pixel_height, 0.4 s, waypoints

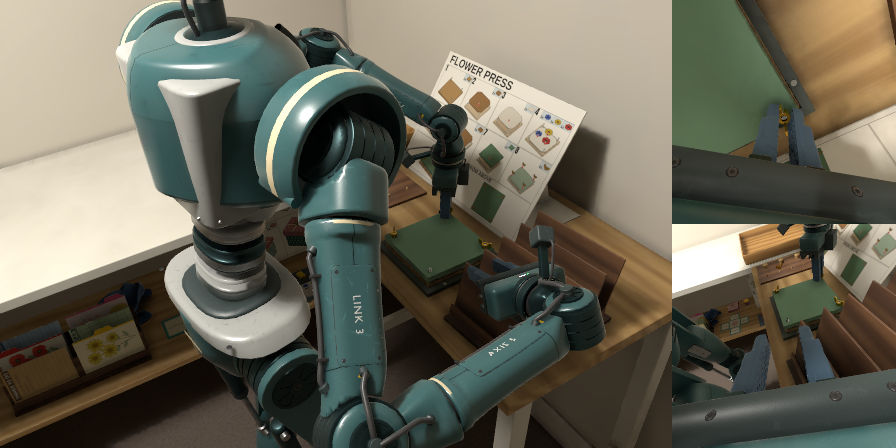R 181 610 675, -29 38 88, 95 -1 32, 32. L 174 745 1026, 0 100 0, 27 0 96, 11. Base. Camera 793, -5 60 80, 100 9 0

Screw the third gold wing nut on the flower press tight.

R486269184 L444209048500501500515 B500500500
